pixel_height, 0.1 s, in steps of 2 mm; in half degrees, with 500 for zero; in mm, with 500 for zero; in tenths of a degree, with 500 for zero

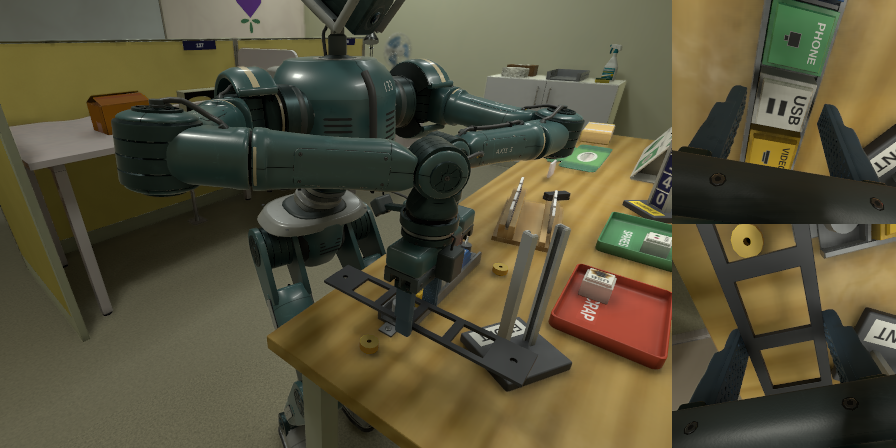R 112 344 413, 0 100 0, 66 0 75, 59. L 174 375 582, 4 100 5, 75 0 -66, 58. Base. Camera 1266, 0 45 89, 100 0 0

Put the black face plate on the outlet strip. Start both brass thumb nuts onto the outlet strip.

R417311461500502500490 L440247457500500501486
